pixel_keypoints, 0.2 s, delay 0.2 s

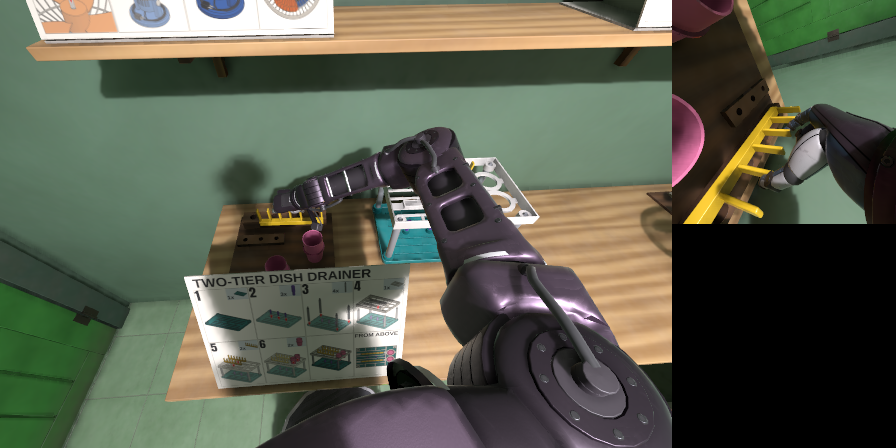R -141 -40 738, -2 11 99, -100 3 -2, 44, tips 13 1 105, 13 77 106, 5 37 54, -8 34 49, -18 34 44. Base. Camera 677, 0 -62 -78

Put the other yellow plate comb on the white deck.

R429423361450443385432444385t501513501i500487501m500501498r499502498l500501499 B500500500
